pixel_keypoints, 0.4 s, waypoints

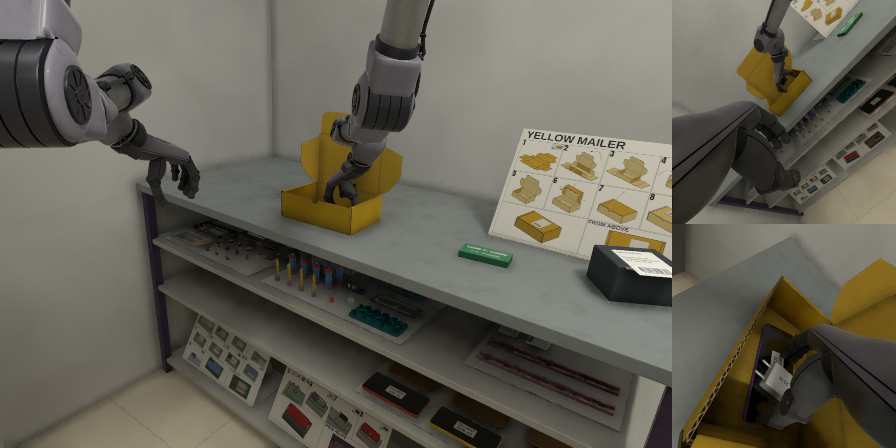R 21 -37 1197, 11 93 36, -70 -18 69, 77, tips 15 0 125, 25 93 125, 5 93 126, -11 40 66, -27 37 59. L -316 -56 866, -5 83 56, -67 39 -64, 40, tips 15 -20 124, 23 -74 125, 5 -75 126, -13 -75 122, -34 -75 109. Base. Camera 406, 3 -94 -34

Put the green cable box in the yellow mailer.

R503382468519452470496445467t500501500i500500500m500500500r500500500l500500500 L331372500326466498355448502t500500500i500500500m500500500r500500500l500500500
